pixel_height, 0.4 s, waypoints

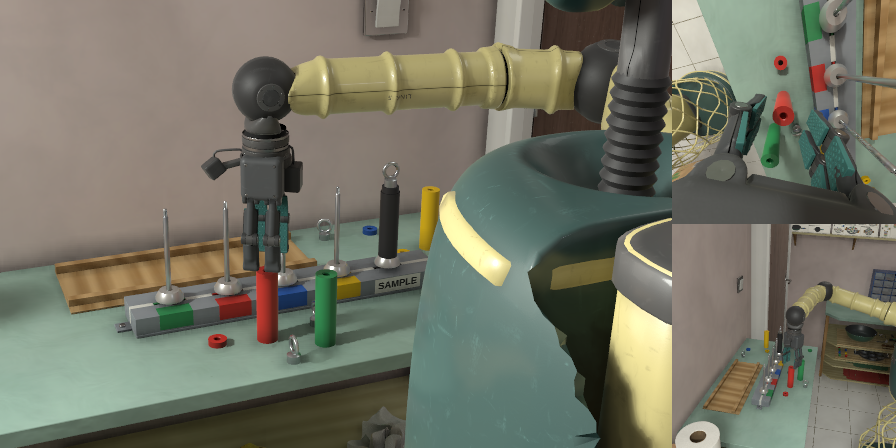R -87 568 1279, 0 100 0, 12 0 99, 56. Base. Camera 709, 1 38 92, 100 -2 0

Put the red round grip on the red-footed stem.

R267282090500500500500 B500500500
